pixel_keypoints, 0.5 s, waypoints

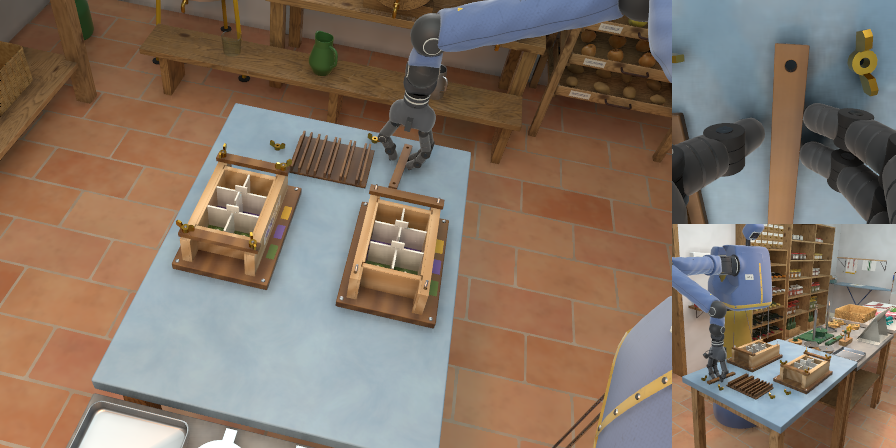R 173 -174 1646, -9 66 75, 95 29 -14, 26, tips 0 -26 177, 15 23 178, -15 23 178. Base. Camera 1108, 9 -66 -75

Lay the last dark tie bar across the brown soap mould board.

R574345501561397500570401502t500509498i500493498m500492498 B500500500
